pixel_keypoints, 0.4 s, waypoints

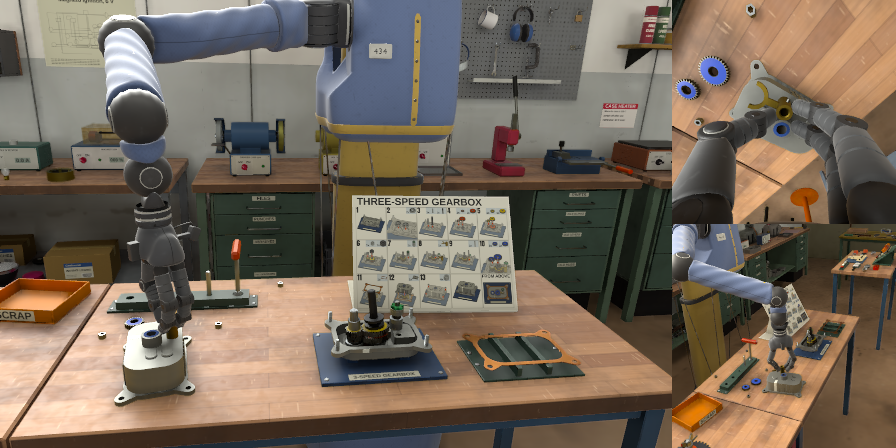R -311 168 920, 1 96 29, 70 20 -69, 18, tips 0 -21 177, 15 19 179, -15 20 179. Base. Camera 552, 2 -95 -31

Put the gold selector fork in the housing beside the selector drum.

R323544500327631498334639502t500501500i500499500m500491500 B500500500
